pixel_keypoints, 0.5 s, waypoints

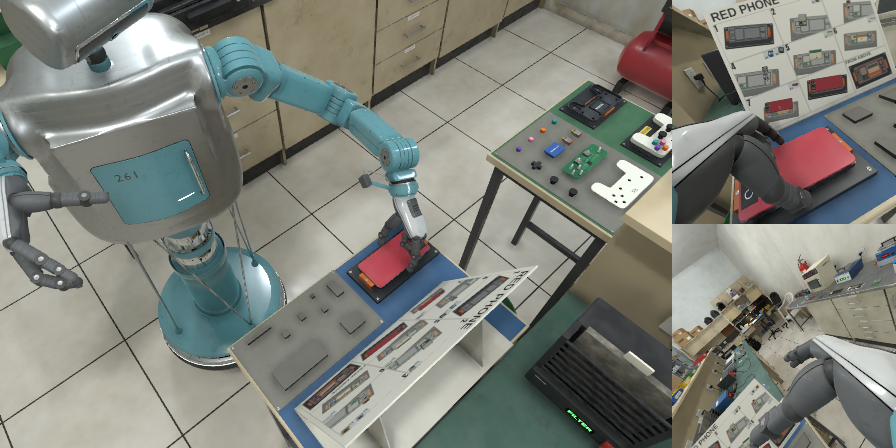R -332 17 618, 97 19 12, -13 90 -41, 96, tips 15 -12 123, 21 106 124, 4 106 125. L 136 67 1053, -29 77 57, -65 -60 47, 53, tips 15 -1 124, 15 -94 125, 6 -43 72. Base. Camera 930, -2 -59 -81

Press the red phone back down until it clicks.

L580474486546521489572554486t500500500i500500500m500500501
